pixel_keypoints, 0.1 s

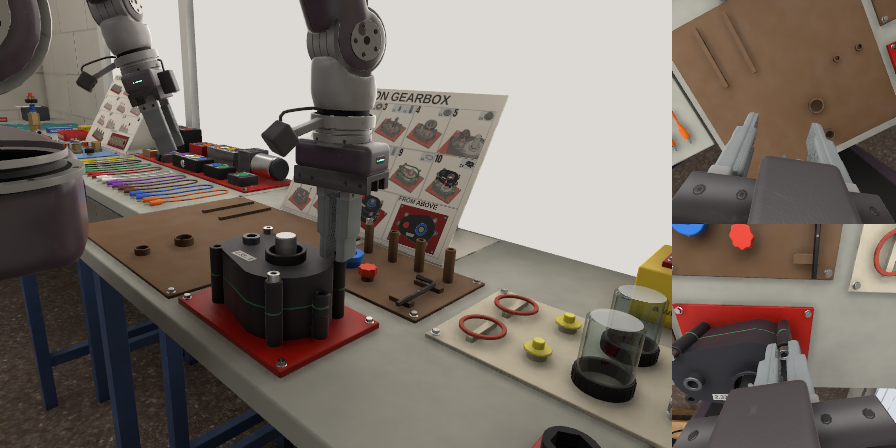R 2 27 548, -4 95 30, 83 19 -52, 12. L -289 -142 824, 27 91 33, 12 31 -94, 57. Base. Camera 1168, 3 -95 -30

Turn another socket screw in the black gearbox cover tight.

R507377502499527503507535502 L307275500 B500500500
